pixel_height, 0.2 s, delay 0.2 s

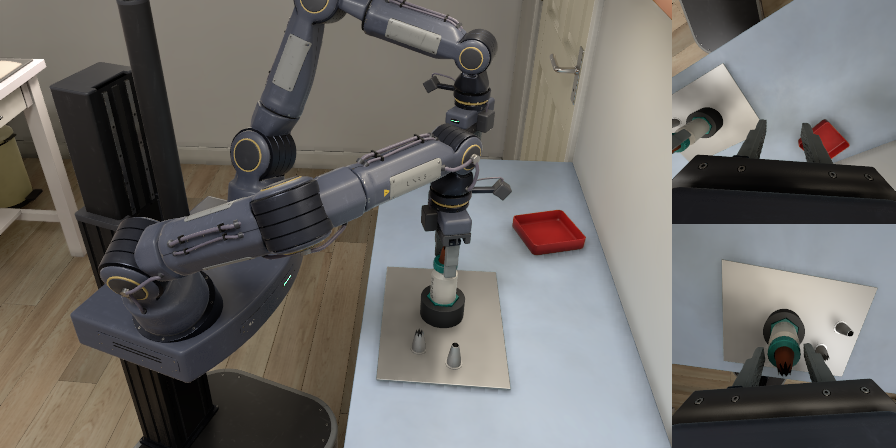R 173 709 917, 0 100 0, 12 0 -99, 52. L 242 632 1148, 0 100 0, 64 0 77, 46. Base. Camera 843, -2 56 83, 100 3 0

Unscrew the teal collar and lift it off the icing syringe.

R444259135501601500500 L465159211 B500500500
